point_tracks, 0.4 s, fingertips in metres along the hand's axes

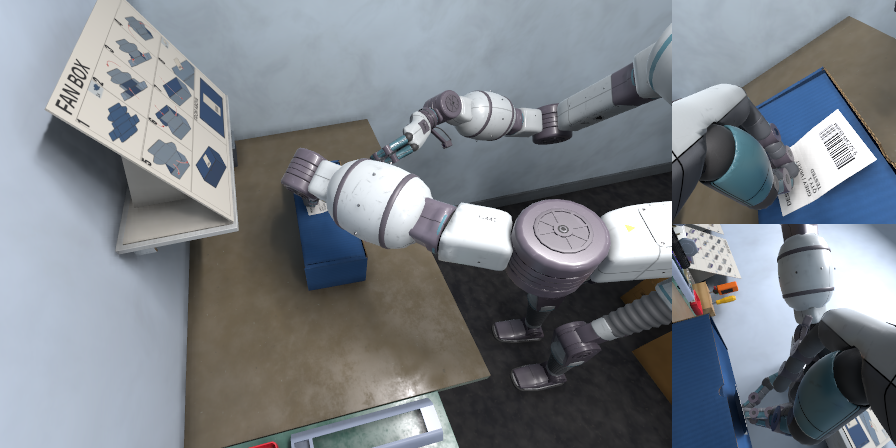R 120 -174 959, -83 50 25, -12 27 -95, 18, tips 21 39 153, 30 77 155, 5 77 154. L -65 -64 954, 2 59 81, 27 78 -57, 0, tips 20 -54 151, 31 -62 154, 7 -61 153. Base. Camera 846, -3 -61 -79
0: (417.7, 134.8, 0.929)
1: (378.9, 158.9, 0.977)
2: (378.8, 160.3, 0.941)
3 thumb: (0.021, 0.039, 0.153)
4 index: (0.030, 0.077, 0.155)
5 middle: (0.005, 0.077, 0.154)
10: (307.6, 168.1, 0.857)
11: (312.2, 202.4, 0.948)
12: (310.5, 196.9, 0.960)
13 thumb: (0.020, -0.054, 0.151)
14 index: (0.031, -0.062, 0.154)
15 middle: (0.007, -0.061, 0.153)
base: (0.000, 0.000, 0.000)

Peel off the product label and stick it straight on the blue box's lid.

0: (416.6, 135.2, 0.931)
1: (378.0, 159.4, 0.979)
2: (377.9, 160.7, 0.943)
3 thumb: (0.020, 0.038, 0.154)
4 index: (0.030, 0.076, 0.155)
5 middle: (0.005, 0.076, 0.155)
10: (313.1, 171.0, 0.869)
11: (317.3, 204.8, 0.960)
12: (315.5, 199.5, 0.971)
13 thumb: (0.025, -0.083, 0.136)
14 index: (0.028, -0.041, 0.143)
15 middle: (0.007, -0.053, 0.148)
